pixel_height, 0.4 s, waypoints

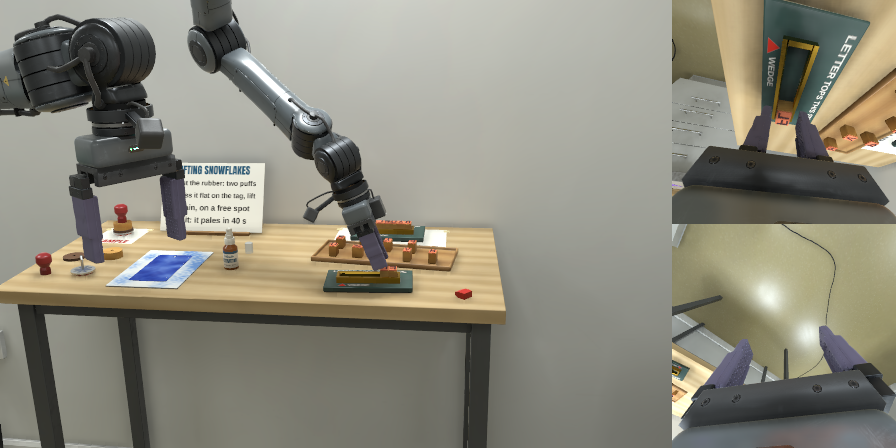R -235 240 772, 1 100 0, -71 1 -70, 94. L 70 451 1282, 36 93 -3, 10 0 99, 36. Base. Camera 507, -1 28 96, 100 3 0

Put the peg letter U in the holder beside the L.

R136238267 L360236082500507502500 B500500500
